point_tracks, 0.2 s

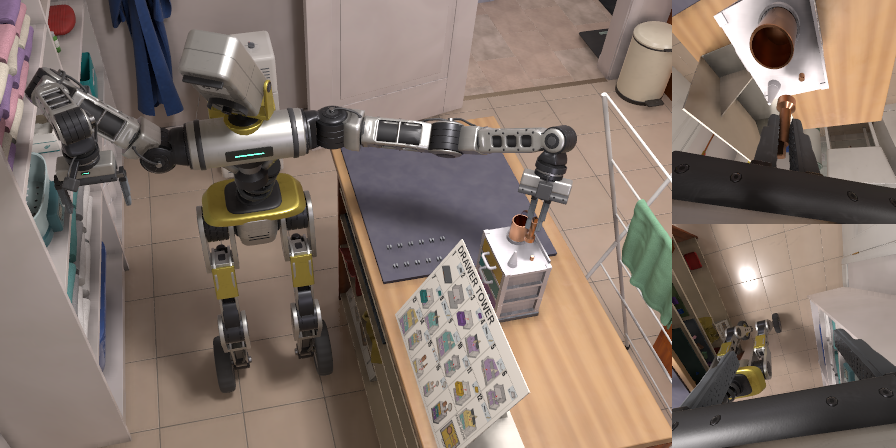R -504 -45 1545, 1 69 73, -98 15 -13, 110. L 463 1 1699, -16 91 39, 93 27 -24, 13. Base. Camera 1547, -1 -69 -73
0: (83.2, 159.4, 1.458)
1: (129.0, 197.3, 1.553)
2: (66.4, 206.1, 1.537)
10: (547.0, 175.6, 1.653)
11: (539.8, 225.4, 1.696)
12: (525.8, 221.6, 1.703)
base: (0.000, 0.000, 0.000)

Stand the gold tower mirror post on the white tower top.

0: (83.3, 159.2, 1.458)
1: (129.0, 197.1, 1.554)
2: (66.5, 205.9, 1.537)
10: (550.0, 183.6, 1.665)
11: (542.0, 232.2, 1.710)
12: (533.4, 230.3, 1.714)
